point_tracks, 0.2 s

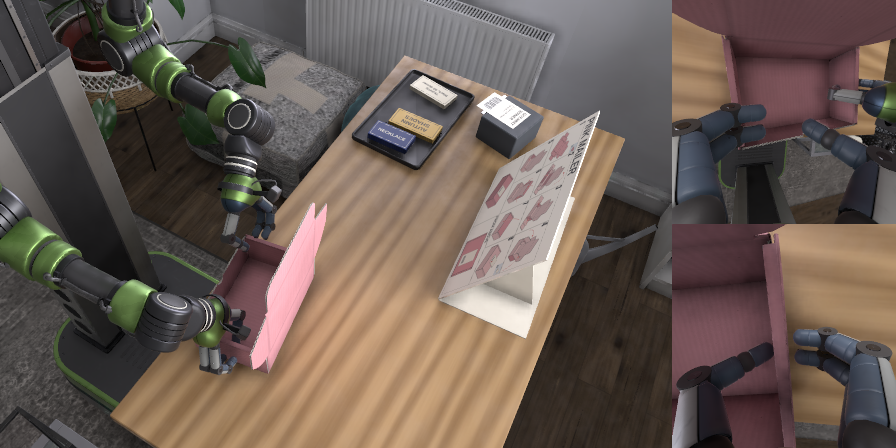R -197 248 1142, 23 65 72, -35 75 -57, 18, tips 0 -18 129, 12 17 131, -12 18 131. L -161 40 1165, 15 87 46, -47 48 -74, 35, tips 0 27 129, 12 -25 131, -12 -26 131. Base. Camera 1900, 3 -60 -80
0: (208.7, 318.7, 1.056)
1: (236.9, 343.8, 1.153)
2: (228.0, 361.2, 1.131)
3: (0.000, -0.018, 0.129)
4: (0.012, 0.017, 0.131)
5: (-0.012, 0.018, 0.131)
10: (239.0, 188.1, 1.110)
11: (244.6, 250.4, 1.145)
12: (260.8, 236.4, 1.186)
13: (0.000, 0.027, 0.129)
14: (0.012, -0.025, 0.131)
15: (-0.012, -0.026, 0.131)
base: (0.000, 0.000, 0.000)

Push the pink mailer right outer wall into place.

0: (208.8, 318.9, 1.056)
1: (235.9, 345.9, 1.151)
2: (229.0, 359.2, 1.134)
3: (0.000, -0.014, 0.129)
4: (0.012, 0.013, 0.131)
5: (-0.012, 0.013, 0.131)
10: (244.5, 183.2, 1.109)
11: (253.0, 242.6, 1.159)
12: (267.6, 226.1, 1.196)
13: (0.000, 0.027, 0.130)
15: (-0.012, -0.025, 0.131)
